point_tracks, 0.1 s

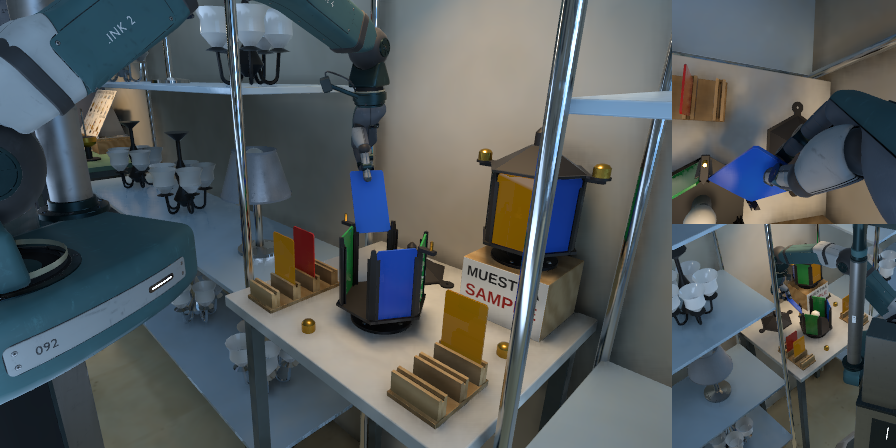R 61 -94 845, 9 97 -24, -2 24 97, 0, tips 15 41 125, 17 53 126, 6 45 63. Base. Camera 427, 0 -95 -32
0: (359.3, 120.2, 0.874)
1: (366.2, 173.6, 0.836)
2: (365.2, 177.1, 0.855)
3: (0.015, 0.041, 0.125)
4: (0.017, 0.053, 0.126)
5: (0.006, 0.045, 0.063)
base: (0.000, 0.000, 0.000)

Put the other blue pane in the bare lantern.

0: (360.1, 120.1, 0.868)
1: (366.9, 173.8, 0.830)
2: (366.0, 177.4, 0.849)
3: (0.018, 0.050, 0.121)
4: (0.018, 0.044, 0.122)
5: (0.006, 0.044, 0.064)
